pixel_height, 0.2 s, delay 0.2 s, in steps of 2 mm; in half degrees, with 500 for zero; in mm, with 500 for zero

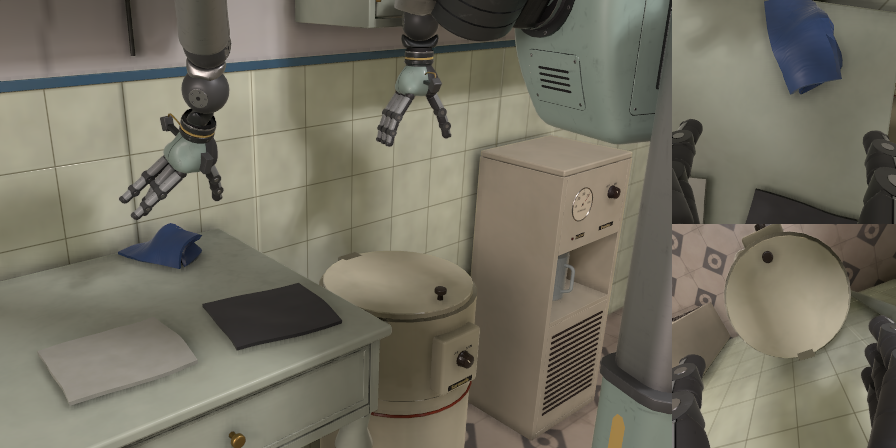R 173 313 1420, 0 100 0, -93 0 -37, 126, tips 0 -75 145, 23 74 147, 0 74 147, -23 74 147. L -282 382 1167, -30 91 29, 74 3 67, 126, tips 0 76 145, 23 -102 130, 0 -74 147, -23 -102 130. Camera 1393, 0 34 94, 100 0 0

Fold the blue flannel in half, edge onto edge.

R415133540500500500500 L168200497510492507500t500500500i500499500r500499500
